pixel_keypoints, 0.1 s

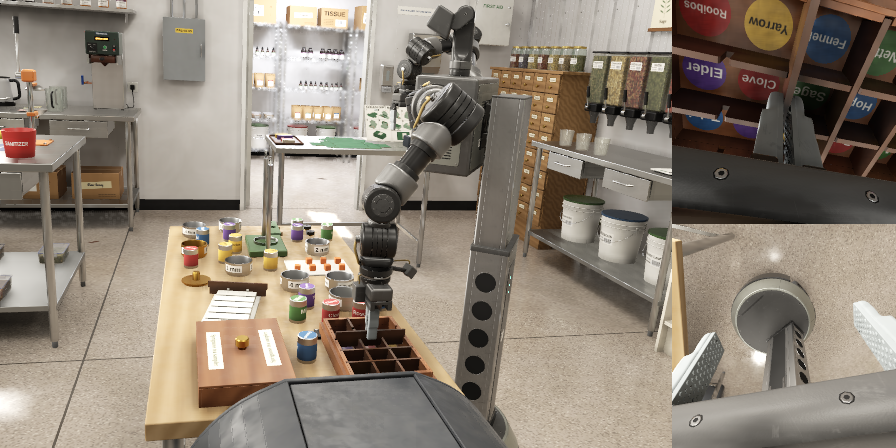R 260 -371 2328, -6 96 26, 79 -12 61, 110. L 76 234 1326, -6 96 26, 22 27 -94, 4. Base. Camera 625, 6 -96 -26

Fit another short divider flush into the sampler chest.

R570305500 L538584500534664503532659498 B500500500
